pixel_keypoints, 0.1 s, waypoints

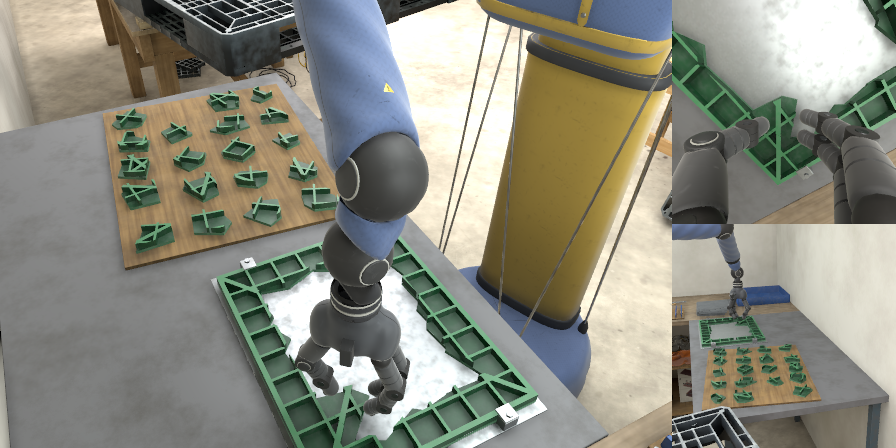R 22 225 803, 0 75 67, 97 17 -18, 38, tips 0 -31 176, 15 29 178, -15 29 178. Base. Camera 754, 0 -76 -65

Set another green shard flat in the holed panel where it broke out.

R516638501496717499533729501t500502501i500497500m500497499 B500501500
